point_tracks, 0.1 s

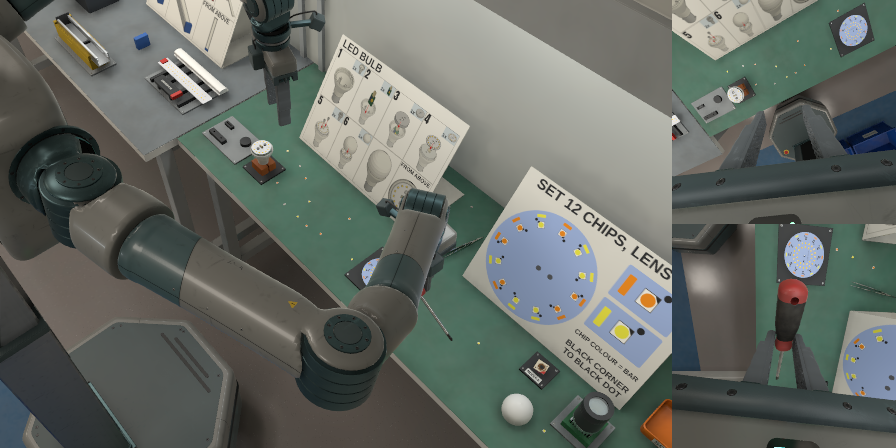R 157 126 1284, 6 55 83, 81 -52 29, 27. L -115 -233 1340, 0 60 80, 38 74 -55, 56. Base. Camera 1277, 0 -61 -79
0: (419.0, 256.1, 1.184)
1: (406.9, 294.5, 1.277)
2: (425.4, 281.4, 1.290)
10: (273.7, 60.2, 1.244)
11: (284.3, 119.8, 1.319)
12: (271.8, 95.5, 1.361)
base: (0.000, 0.000, 0.000)

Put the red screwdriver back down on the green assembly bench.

0: (431.3, 275.2, 1.199)
1: (430.3, 317.4, 1.280)
2: (437.8, 311.5, 1.287)
10: (273.6, 60.0, 1.244)
11: (284.2, 119.7, 1.319)
12: (271.8, 95.5, 1.361)
